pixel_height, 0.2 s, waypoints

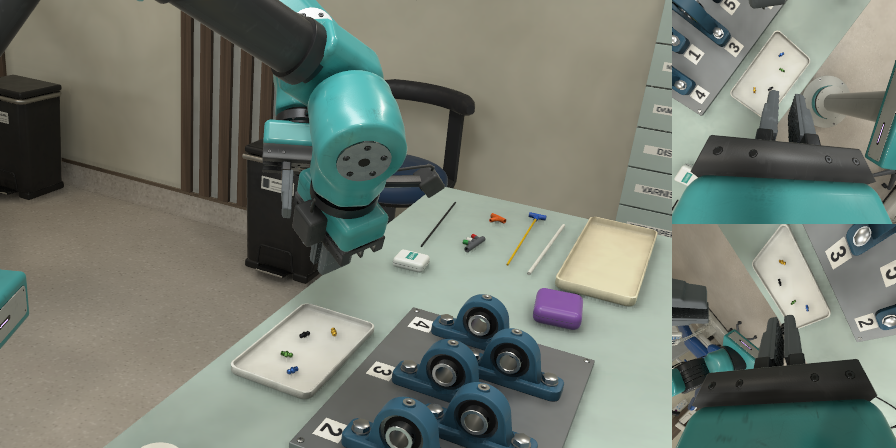R 21 359 788, -6 88 47, 56 42 -71, 6. L -21 351 910, 2 78 -63, -100 -1 -4, 16. Camera 521, 3 38 93, 100 -7 0

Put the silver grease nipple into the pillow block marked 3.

R358260160492463483494 L293192180
